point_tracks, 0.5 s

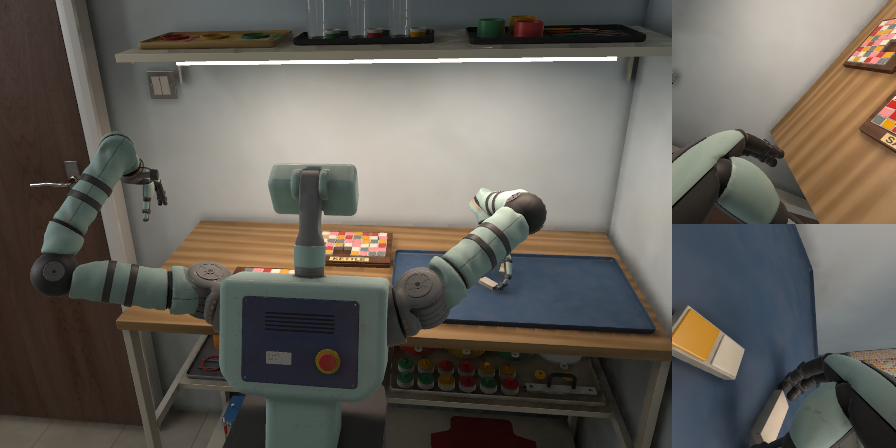R 400 145 1542, -36 92 13, 55 33 -77, 56, tips 13 5 104, 18 73 105, 3 73 105. L -439 -36 1446, 4 91 41, -15 41 -90, 81, tips 13 10 103, 18 -89 104, 3 -90 105. Base. Camera 1643, -3 -91 -41
0: (508.2, 236.5, 1.526)
1: (478.9, 273.4, 1.571)
2: (501.0, 285.2, 1.513)
3: (0.013, 0.005, 0.104)
4: (0.018, 0.073, 0.105)
5: (0.003, 0.073, 0.105)
10: (145.6, 161.1, 1.397)
11: (144.9, 216.6, 1.401)
12: (162.3, 200.5, 1.491)
13: (0.013, 0.010, 0.103)
14: (0.018, -0.089, 0.104)
15: (0.003, -0.090, 0.105)
base: (0.000, 0.000, 0.000)

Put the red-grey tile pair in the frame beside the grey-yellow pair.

0: (508.2, 236.5, 1.526)
1: (482.5, 275.3, 1.562)
2: (497.2, 283.1, 1.523)
3: (0.014, 0.020, 0.104)
4: (0.018, 0.062, 0.105)
5: (0.003, 0.068, 0.105)
10: (145.6, 161.1, 1.397)
11: (144.9, 216.6, 1.401)
12: (162.4, 200.5, 1.491)
